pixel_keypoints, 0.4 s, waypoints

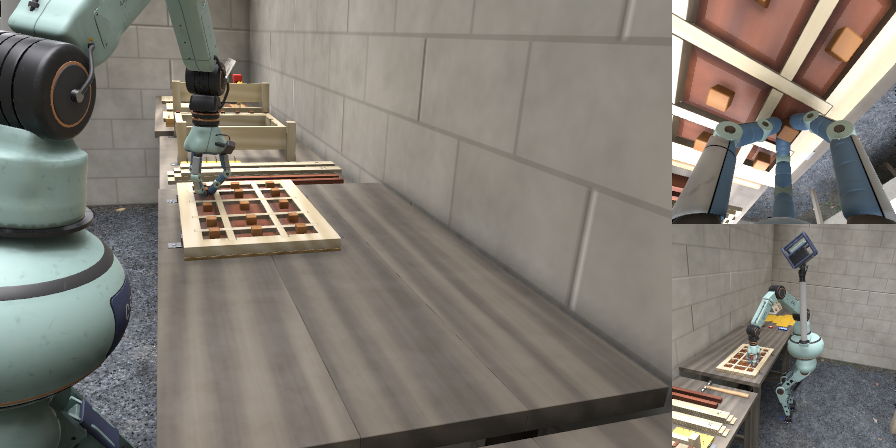R -300 -78 1297, -7 95 30, -96 2 -29, 13, tips 0 -12 144, 15 7 144, -14 7 144. Base. Camera 388, 4 -95 -32

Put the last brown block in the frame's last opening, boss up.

R372376505376453502364452504t500503498i469494480m530494480 B500500500
